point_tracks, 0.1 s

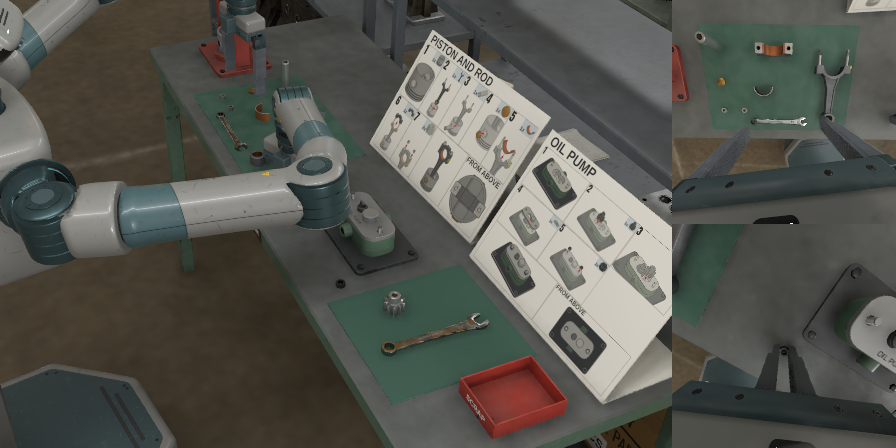R -87 -26 1897, -2 79 61, 75 42 -51, 16. L -210 -336 2065, -2 79 61, 55 52 -65, 128. Base. Camera 1958, 2 -79 -61
0: (293.3, 163.4, 1.823)
1: (287.4, 207.1, 1.906)
2: (299.9, 214.2, 1.888)
10: (241.4, 27.8, 1.991)
11: (259.5, 89.9, 2.017)
12: (228.2, 63.0, 2.113)
base: (0.000, 0.000, 0.000)

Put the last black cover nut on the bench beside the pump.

0: (293.6, 163.8, 1.824)
1: (284.8, 205.8, 1.911)
2: (303.4, 216.5, 1.883)
10: (241.6, 27.9, 1.991)
11: (259.6, 90.0, 2.017)
12: (228.3, 63.0, 2.113)
